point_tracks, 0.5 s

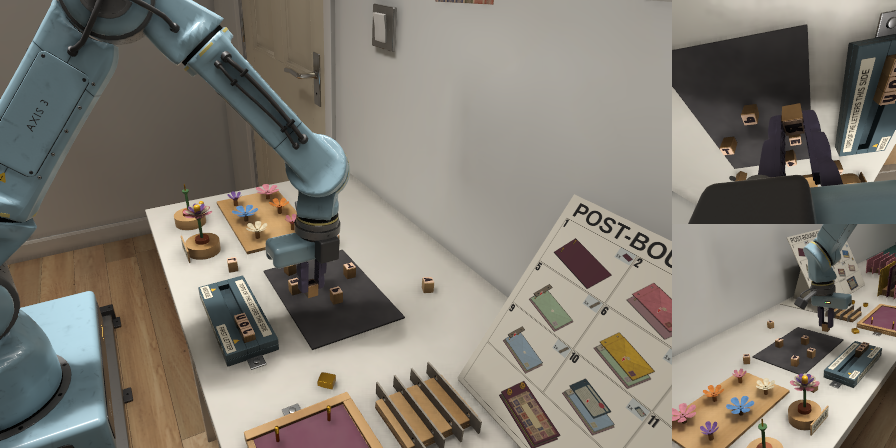R -32 90 794, -4 88 47, -87 20 -45, 17. Camera 549, -1 -87 -49
0: (316.7, 212.6, 0.738)
1: (325.2, 276.6, 0.802)
2: (304.8, 282.4, 0.786)

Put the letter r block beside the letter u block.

0: (248.5, 221.7, 0.734)
1: (255.3, 287.9, 0.792)
2: (236.2, 291.0, 0.779)
